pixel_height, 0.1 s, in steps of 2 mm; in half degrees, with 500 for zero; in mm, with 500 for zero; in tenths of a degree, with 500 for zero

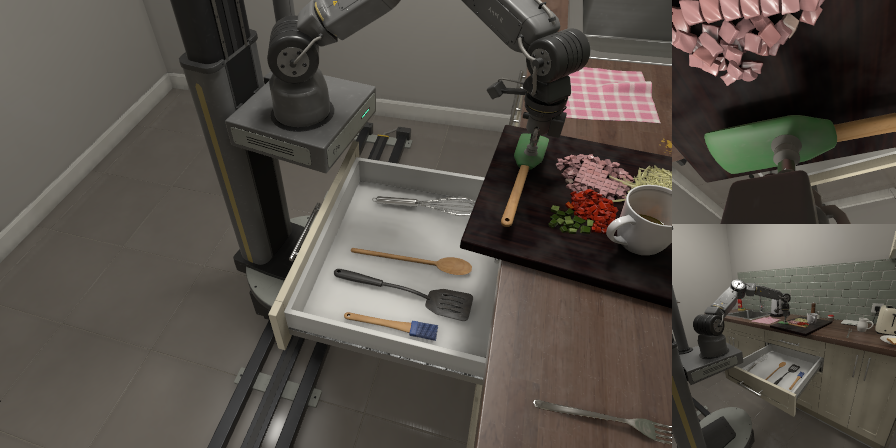R 333 620 752, 0 100 0, -43 0 -90, 0. Base. Camera 1583, -5 73 69, 100 6 0

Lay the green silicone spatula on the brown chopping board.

R529153479500500500500
